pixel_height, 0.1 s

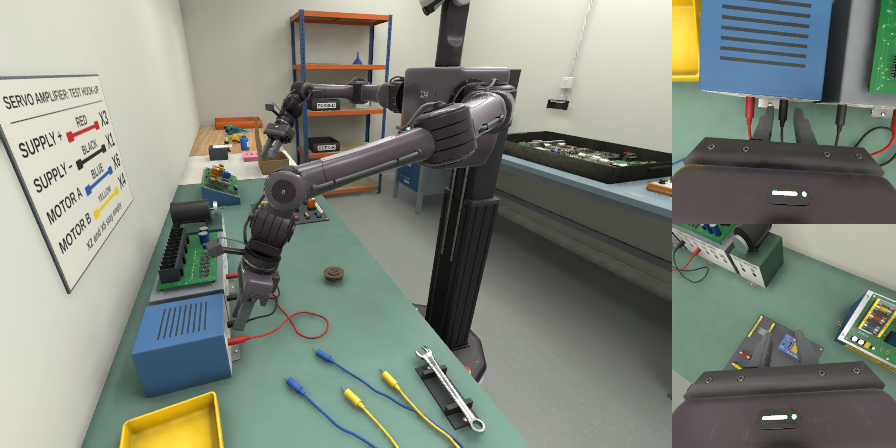R -251 279 1193, -41 74 -53, -79 0 61, 32. L -190 442 502, -38 92 -13, -31 0 95, 28. Base. Camera 505, 0 43 91, 100 0 0

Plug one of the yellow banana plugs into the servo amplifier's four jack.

R267154225500500500500 L239316065 B500500500
